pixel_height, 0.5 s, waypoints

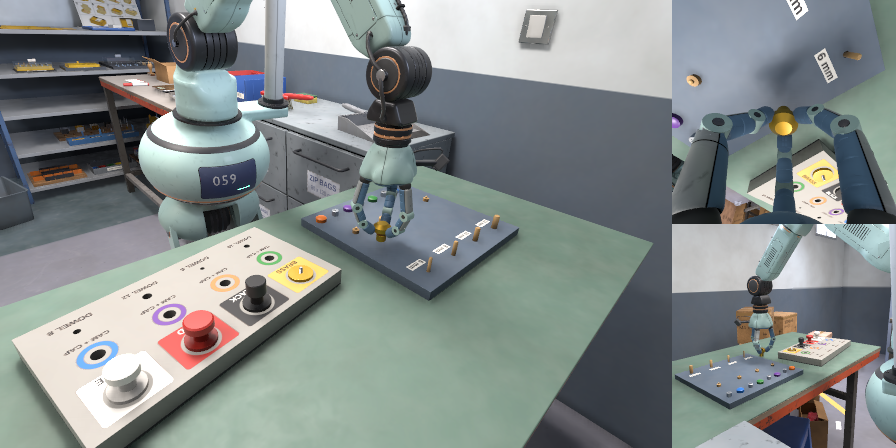R 96 314 583, 0 100 -1, -35 -1 -94, 24, tips 0 -20 145, 17 10 146, -17 11 146. Base. Camera 383, 2 47 88, 100 -4 0

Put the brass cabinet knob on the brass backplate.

R352225088500433501506t500534477i459476461m541475460
